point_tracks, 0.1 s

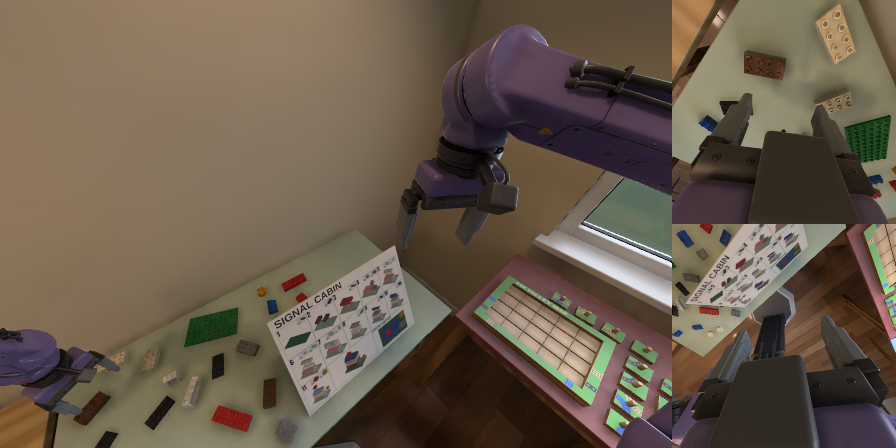R 158 19 362, 0 76 65, 99 -7 9, 94. L -607 410 562, 0 76 65, 30 -62 72, 81. Base. Camera 769, 0 -76 -65
0: (459.8, 166.5, 0.284)
1: (398.4, 237.8, 0.357)
2: (465.9, 232.4, 0.367)
10: (54.1, 370.4, 0.484)
11: (113.7, 364.5, 0.599)
12: (70.0, 410.9, 0.526)
base: (0.000, 0.000, 0.000)

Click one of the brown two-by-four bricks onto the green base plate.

0: (460.0, 166.6, 0.283)
1: (398.6, 237.9, 0.357)
2: (466.2, 232.5, 0.367)
10: (39.7, 389.6, 0.488)
11: (101.4, 380.0, 0.603)
12: (56.5, 428.2, 0.530)
